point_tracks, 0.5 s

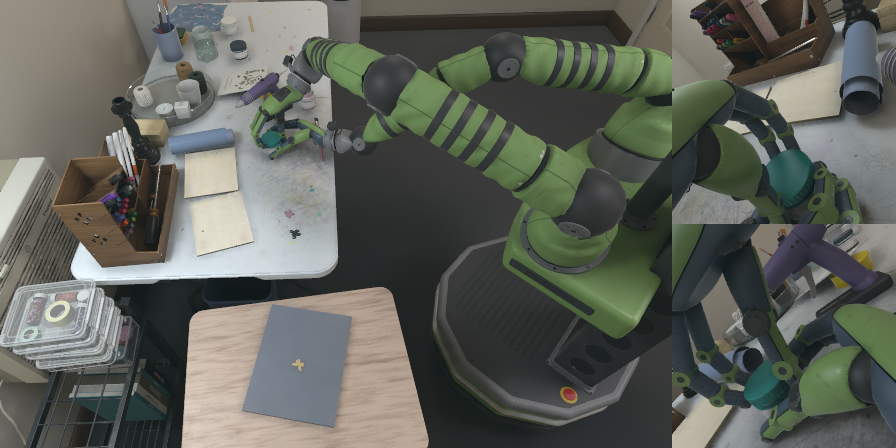R -172 -205 1178, -89 45 8, -36 -80 48, 44, tips 13 21 149, 23 79 146, 7 82 146. L -170 -230 1170, -17 70 69, 72 -39 57, 43, tips -6 -16 146, 28 -73 144, 7 -75 144. Camera 1569, -1 -60 -80
0: (311.0, 127.3, 1.168)
1: (275.4, 156.4, 1.162)
2: (268.6, 139.6, 1.193)
3: (0.013, 0.021, 0.149)
4: (0.023, 0.079, 0.146)
5: (0.007, 0.082, 0.146)
10: (275.4, 97.8, 1.087)
11: (281.3, 134.6, 1.188)
12: (262.5, 141.1, 1.152)
13: (-0.006, -0.016, 0.146)
14: (0.028, -0.073, 0.144)
15: (0.007, -0.075, 0.144)

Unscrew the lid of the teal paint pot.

0: (311.5, 127.8, 1.169)
1: (274.8, 154.5, 1.167)
2: (269.9, 141.6, 1.192)
3: (0.021, 0.069, 0.140)
4: (0.019, 0.038, 0.131)
5: (0.006, 0.056, 0.138)
10: (273.0, 99.9, 1.098)
11: (277.2, 137.5, 1.193)
12: (267.6, 144.7, 1.160)
13: (0.015, -0.061, 0.143)
14: (0.020, -0.037, 0.129)
15: (0.006, -0.054, 0.136)
